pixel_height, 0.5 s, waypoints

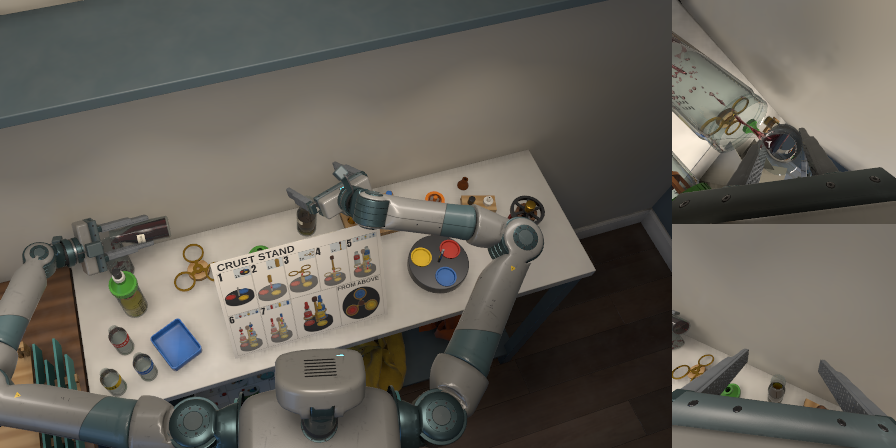R 7 1385 902, -48 58 66, 81 0 58, 128. L -419 1500 812, 82 30 49, -16 -71 69, 55. Base. Camera 1678, 4 87 49, 100 -4 0

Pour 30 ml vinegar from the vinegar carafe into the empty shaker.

R314179292 L144229180501500498490
